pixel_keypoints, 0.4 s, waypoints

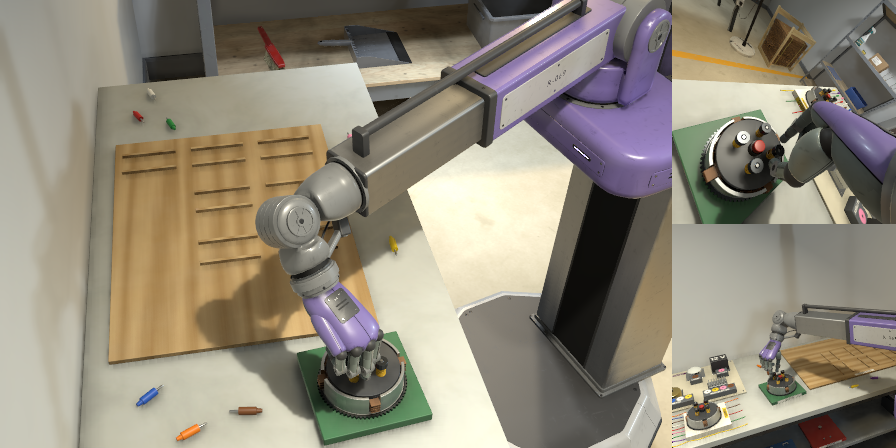R 26 192 1125, -2 75 66, 72 47 -51, 12, tips 15 26 122, 15 69 123, 6 36 87, -8 32 78, -18 32 70. Base. Camera 1847, 0 -74 -67

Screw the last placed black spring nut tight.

R518620501506707494529708508t500499500i500500500m500500500r500499499l500500500 B500500500
